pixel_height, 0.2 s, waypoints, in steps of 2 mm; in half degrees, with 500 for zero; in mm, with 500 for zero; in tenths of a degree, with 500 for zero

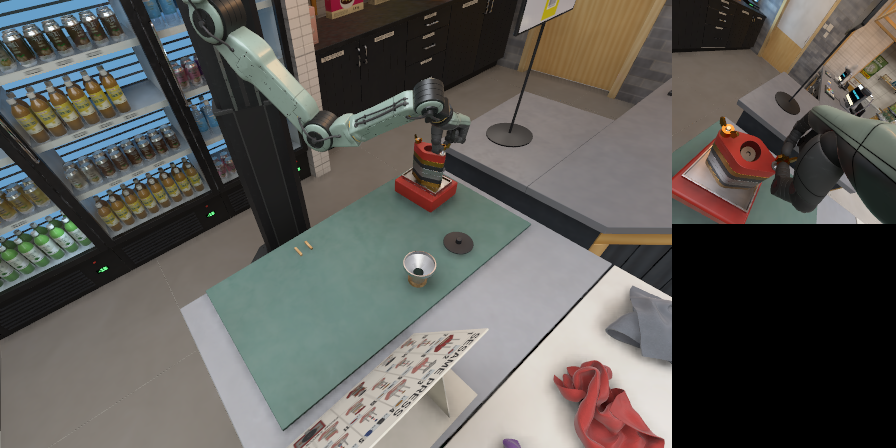R 279 619 884, 4 100 3, 76 -5 64, 5, tips 22 37 129, 26 68 131, 8 54 76, -13 51 67. Base. Camera 1685, -7 72 69, 100 10 0

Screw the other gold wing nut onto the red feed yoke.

R444149530500500499495t500503499i501493496m500500500r500499501 B500500500
